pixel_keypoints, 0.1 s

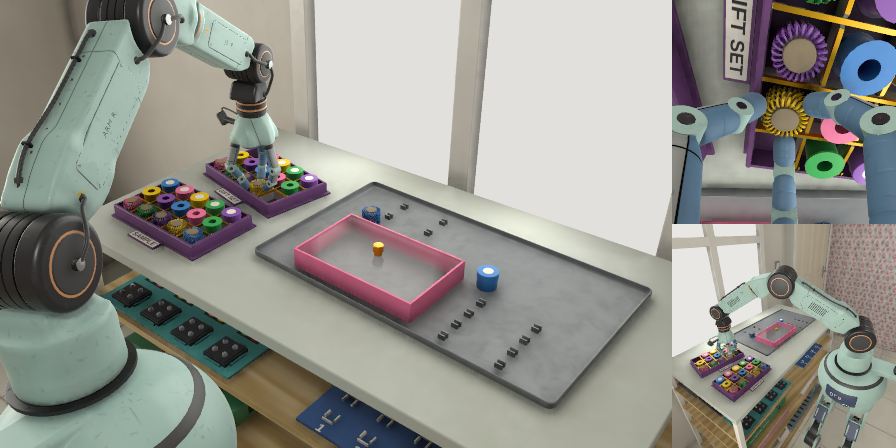R -161 -89 1494, 1 85 52, 94 -19 29, 33, tips 0 -23 147, 21 12 146, -21 13 146. Base. Camera 737, -2 -86 -52

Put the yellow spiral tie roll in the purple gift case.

R417353500412436502430432499t500502499i498500500m501500500 B500500500
